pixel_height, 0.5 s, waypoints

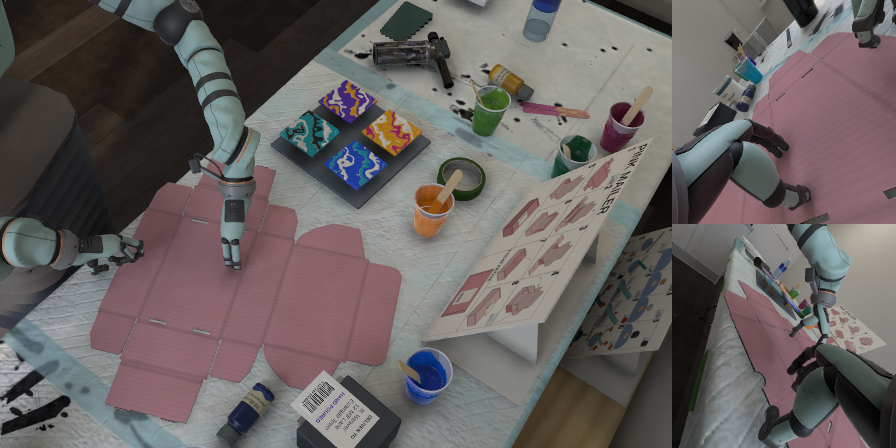R -332 1075 641, 23 97 7, 93 -24 29, 30, tips 13 10 91, 13 69 91, 5 36 62. L -137 1074 680, 0 100 -1, -4 1 100, 49, tips 13 -8 104, 17 -71 106, 3 -70 105. Base. Camera 1089, 4 82 57, 100 -5 0

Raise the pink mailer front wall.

R126268000500500500501t500500500i499500500m500500500 L233250007500500500501t500500500i500500500m500500500
